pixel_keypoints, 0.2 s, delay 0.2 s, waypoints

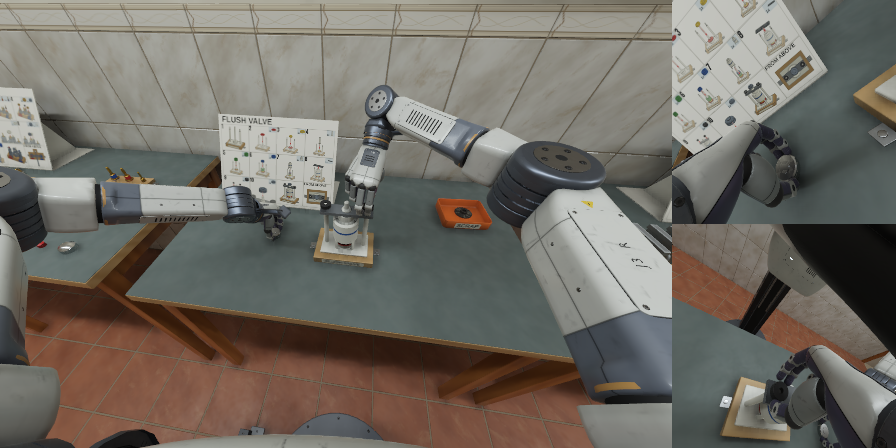R 78 -45 557, -1 71 70, -40 64 -66, 29, tips 15 25 124, 23 68 125, 6 68 125, -10 41 66, -21 39 60. L -196 24 721, 0 71 70, -13 69 -71, 34, tips 15 -22 124, 24 -70 125, 6 -71 126, -10 -43 57, -22 -42 51. Base. Head 3 45. Camera 540, 0 -71 -70

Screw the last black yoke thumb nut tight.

R537408501531464499530480504t500499500i500494500m500491500r500500499l501501500 L430466500437517508440504493t501491499i499503500m500505499r501501500l501501501 B500500500 E499500
